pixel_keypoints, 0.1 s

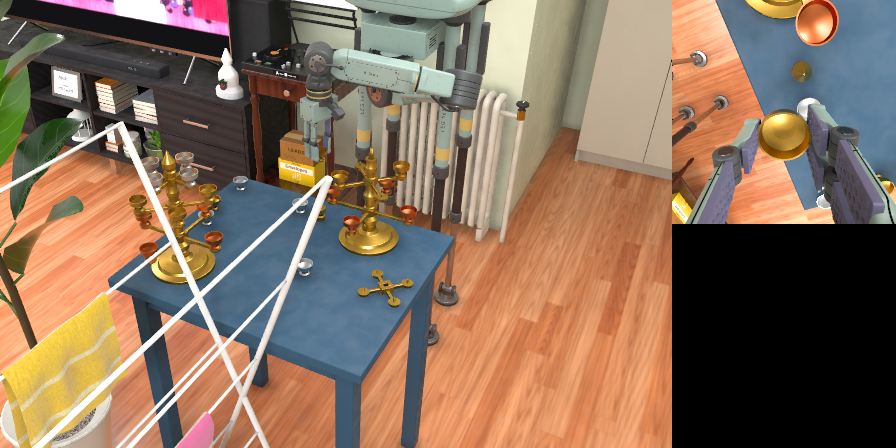R -43 -195 1823, -1 83 56, -74 37 -56, 38. Base. Camera 1044, 0 -83 -56

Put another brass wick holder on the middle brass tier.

R501314477505377472498382483 B500500500
